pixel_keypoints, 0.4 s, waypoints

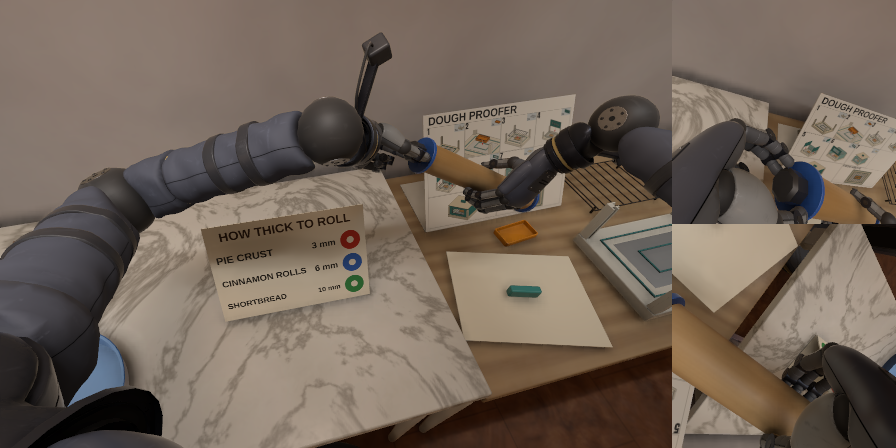R 282 -82 630, -45 -26 85, -27 95 14, 41, tips 15 18 124, 21 74 125, 4 74 125, -13 75 122, -27 73 110. L 126 -119 540, 85 20 49, 38 41 -83, 39, tips 15 -20 125, 24 -74 125, 6 -74 125, -10 -40 66, -22 -39 59. Base. Camera 659, 0 -64 -77

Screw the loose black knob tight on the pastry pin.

R706450497649417499640452496t501542484i499478494m501486495r501493498l500496500 L515352497584388507566390489t500493500i500507500m500508500r500500499l500500499 B500500500
